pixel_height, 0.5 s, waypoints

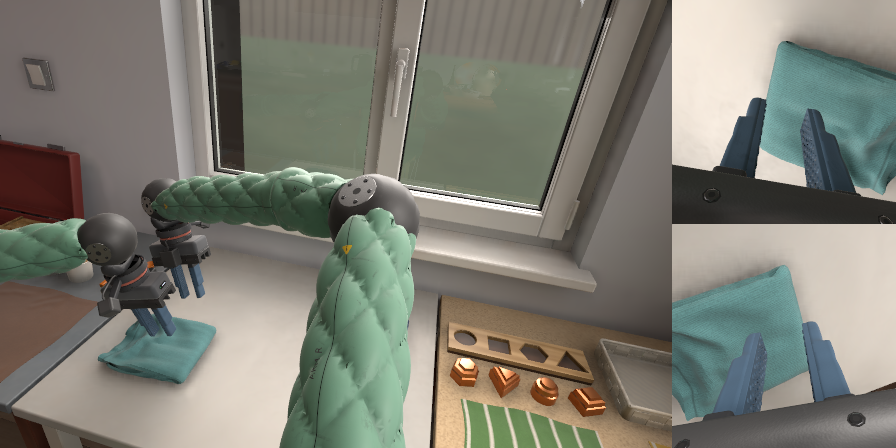R -274 561 724, 23 96 -18, 95 -26 -19, 28. L -296 560 605, 27 96 7, -95 26 19, 28. Base. Camera 686, 3 46 89, 100 -7 0

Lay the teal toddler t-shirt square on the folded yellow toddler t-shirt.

R189291126500500500500 L158327126500500500500 B499471499
